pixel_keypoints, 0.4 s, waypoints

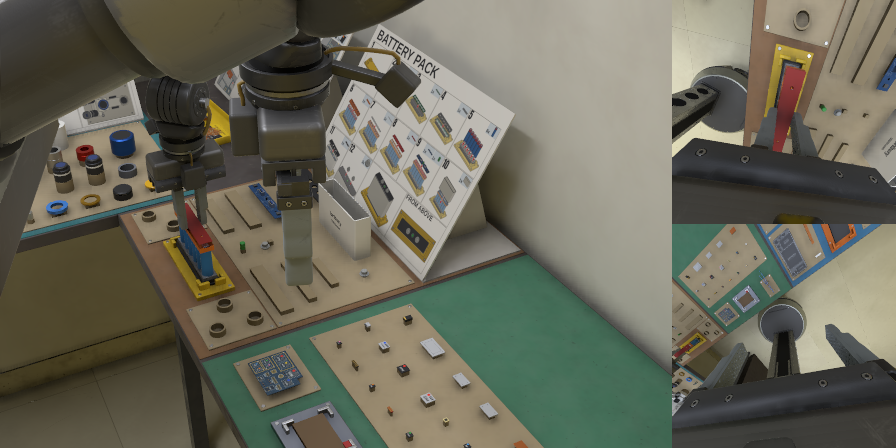R -35 2 740, 1 83 55, 10 55 -83, 110. L -229 -10 1424, 1 83 55, 90 -25 36, 21. Base. Camera 868, -1 -83 -55

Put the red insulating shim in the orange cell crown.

R451305500 L348394501367488501346496502 B500500500
